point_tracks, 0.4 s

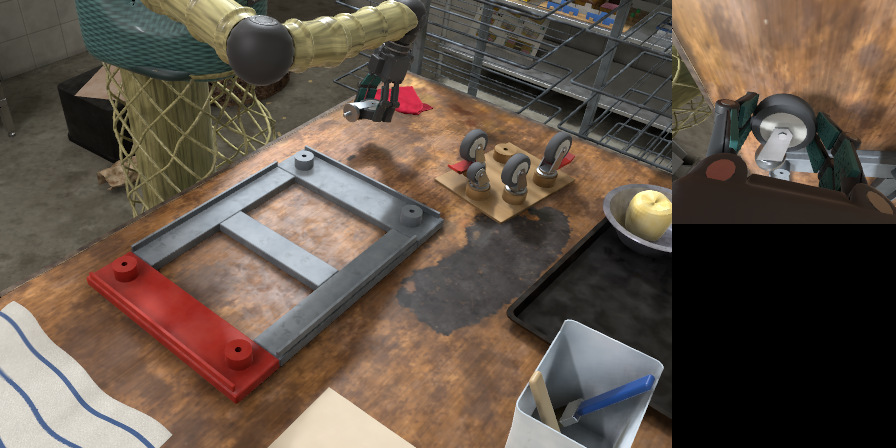R 91 -281 1583, -30 81 50, 49 58 -65, 73. Base. Camera 876, 4 -77 -63
0: (389.3, 60.8, 1.523)
1: (362.4, 98.3, 1.613)
2: (382.6, 116.2, 1.554)
base: (0.000, 0.000, 0.000)

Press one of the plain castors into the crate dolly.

0: (389.8, 54.9, 1.514)
1: (364.1, 94.0, 1.602)
2: (382.2, 109.8, 1.547)
